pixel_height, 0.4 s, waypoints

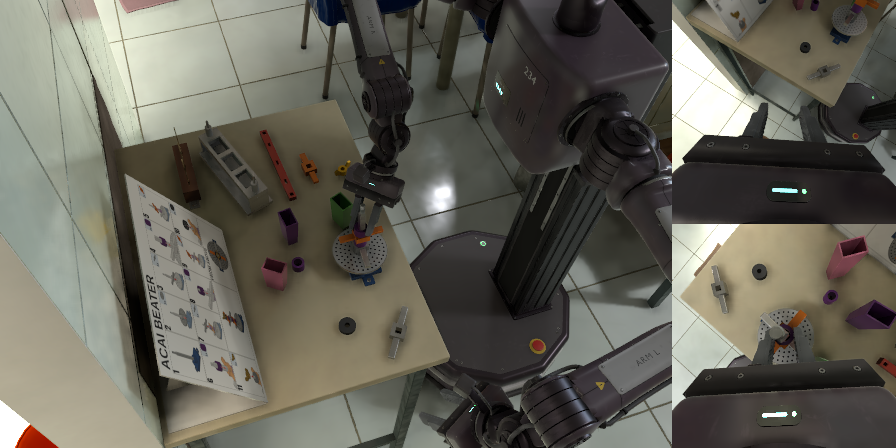R 58 1118 758, -23 86 -45, -89 0 46, 26. L 171 1055 357, -46 77 45, 70 0 71, 44. Base. Camera 1240, 0 83 56, 100 0 0

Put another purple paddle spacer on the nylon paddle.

R361225122500500500514 L437407184500500500500 B500500500
